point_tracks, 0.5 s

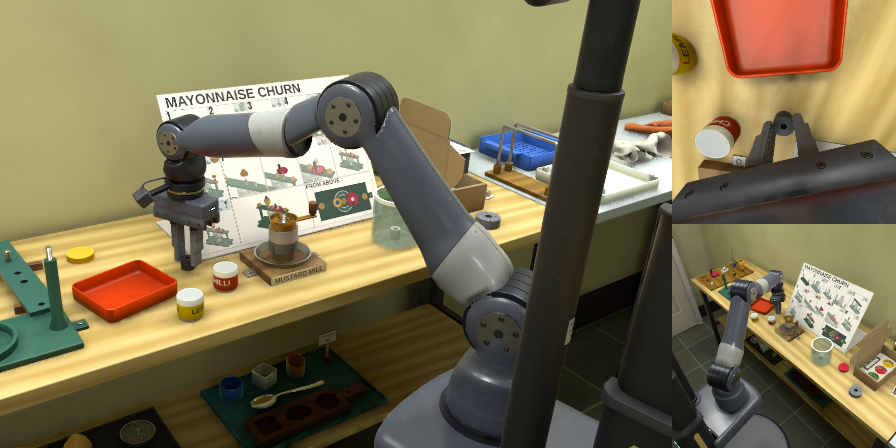R -268 58 1262, -5 91 41, -88 -23 40, 26. Camera 625, 5 -91 -42
0: (184.6, 193.7, 1.213)
1: (197.3, 258.4, 1.253)
2: (176.9, 252.0, 1.272)

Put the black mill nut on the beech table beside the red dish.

0: (183.9, 200.3, 1.218)
1: (194.8, 263.8, 1.259)
2: (178.5, 258.6, 1.275)
